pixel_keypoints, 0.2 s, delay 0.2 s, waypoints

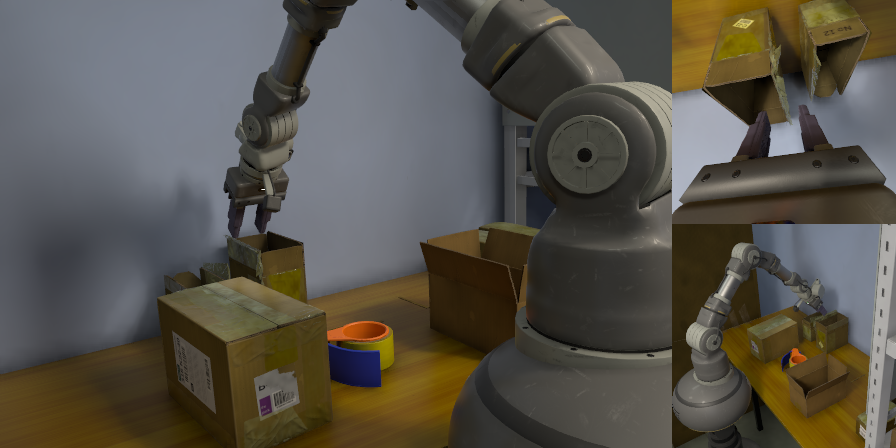R -159 3 1059, -26 72 64, -85 16 -51, 41. Camera 418, -6 -98 -20

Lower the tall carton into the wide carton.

R421459524423528520397536525
